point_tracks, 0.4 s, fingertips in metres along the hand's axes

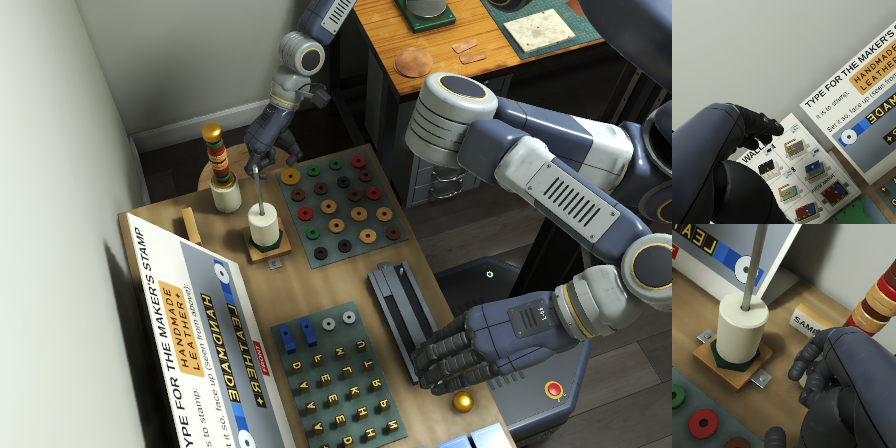R -114 -100 1373, 17 73 67, -83 47 -31, 28, tips 16 17 108, 16 76 109, 6 44 74, -10 41 65, -21 39 59. L 151 151 805, -25 55 79, 95 -1 31, 96, tips 15 12 123, 21 -106 124, 4 -106 125, -13 -107 122, -28 -104 102. Base. Camera 2022, 0 -53 -85
0: (262.2, 121.7, 1.293)
1: (287.1, 166.4, 1.381)
2: (266.3, 177.5, 1.366)
3 thumb: (0.016, 0.017, 0.108)
4 index: (0.016, 0.076, 0.109)
5 middle: (0.006, 0.044, 0.074)
6 ring: (-0.010, 0.041, 0.065)
7 little: (-0.021, 0.039, 0.059)
10: (514.1, 306.5, 0.710)
11: (510.5, 350.8, 0.823)
12: (420.7, 358.1, 0.787)
13 thumb: (0.015, 0.012, 0.123)
14 index: (0.021, -0.106, 0.124)
15 middle: (0.004, -0.106, 0.125)
16 ring: (-0.013, -0.107, 0.122)
17 little: (-0.028, -0.104, 0.102)
base: (0.000, 0.000, 0.000)

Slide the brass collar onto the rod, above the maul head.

0: (270.8, 122.0, 1.343)
1: (295.6, 159.5, 1.439)
2: (279.0, 174.7, 1.419)
3 thumb: (0.016, 0.015, 0.107)
4 index: (0.015, 0.078, 0.108)
5 middle: (0.006, 0.044, 0.075)
6 ring: (-0.010, 0.040, 0.066)
7 little: (-0.021, 0.039, 0.060)
10: (514.6, 304.7, 0.710)
11: (510.9, 349.3, 0.823)
12: (421.0, 356.5, 0.787)
